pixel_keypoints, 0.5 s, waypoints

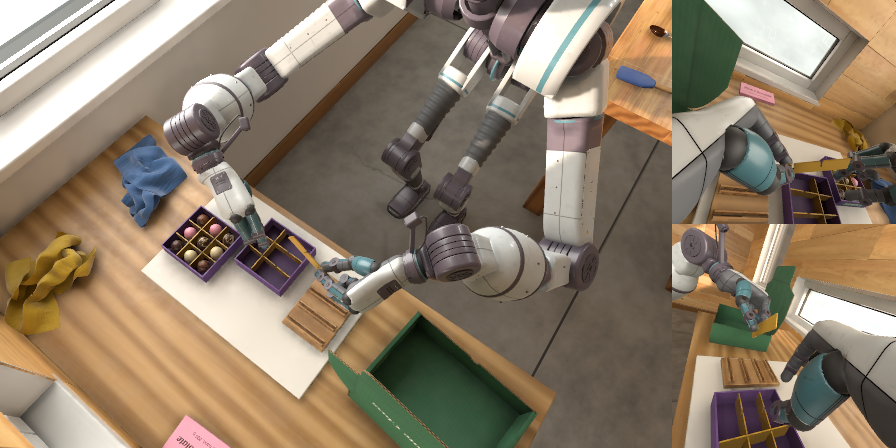R -160 21 1007, 33 68 66, 29 59 -75, 17, tips 21 32 153, 23 84 155, 9 54 93. L -21 96 937, -73 -18 66, 48 -83 30, 0, tips 22 -48 153, 26 -64 155, 9 -55 80. Base. Camera 1038, 0 -46 -89

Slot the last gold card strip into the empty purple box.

R375456503424504463419518468t500501500i500500500m500500500 L515602537465548479460561481t501491497i501510497m500500500 B500500500
